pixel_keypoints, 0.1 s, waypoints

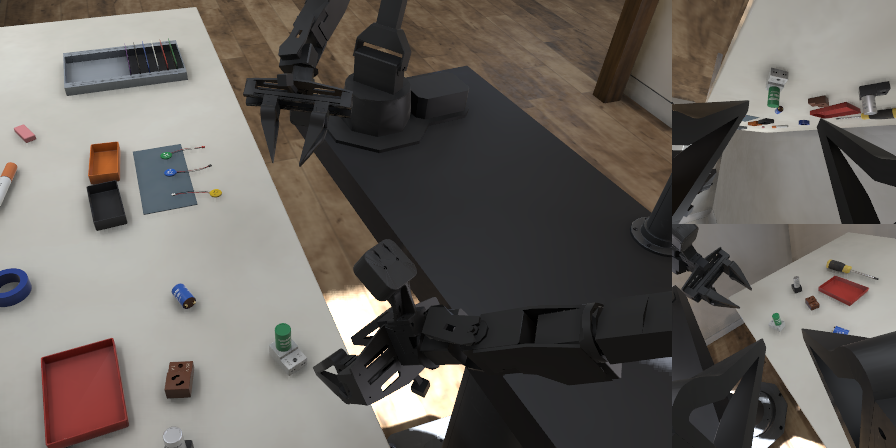R -65 -91 818, -15 94 -30, -99 -14 6, 36. L 4 147 690, -65 18 73, -64 37 -67, 66. Camera 669, 3 -75 -66

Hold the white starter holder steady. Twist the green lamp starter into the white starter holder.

R465284500471402500431394500 L590685489486722490530666488
